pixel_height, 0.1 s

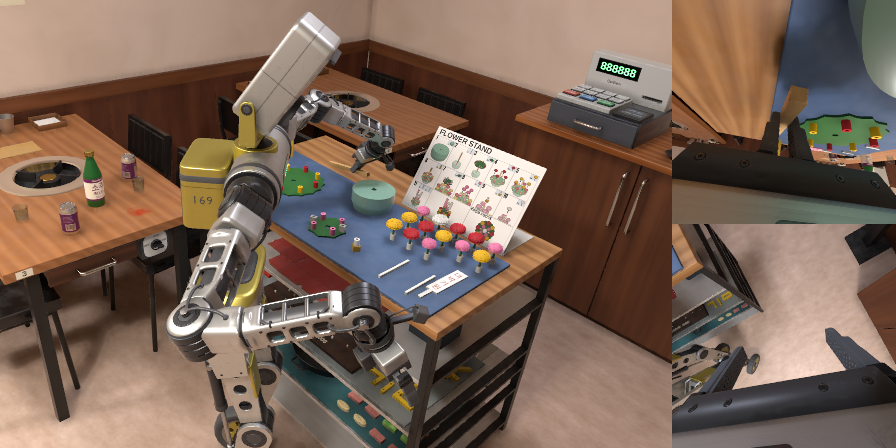R 163 781 795, 38 91 20, 46 0 -89, 110. L 139 922 1975, -40 81 43, -73 0 -69, 13. Base. Camera 1000, 4 51 86, 100 -7 0

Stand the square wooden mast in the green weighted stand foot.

L359163105487499487494 B500500500
